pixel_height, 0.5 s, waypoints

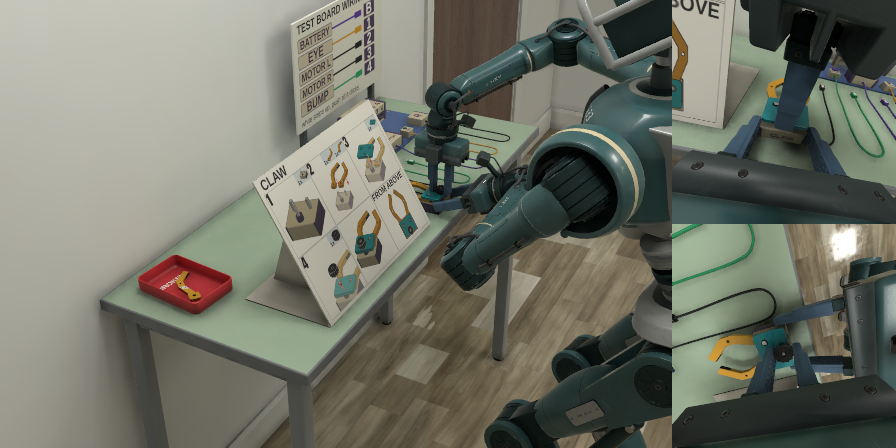R 202 946 1767, 0 100 -1, 82 0 -57, 25. L 214 974 1762, -80 40 45, 50 1 87, 63. Base. Camera 999, -2 50 86, 100 3 0

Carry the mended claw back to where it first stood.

R440186053500501500475 L445199024500499500517 B500500500
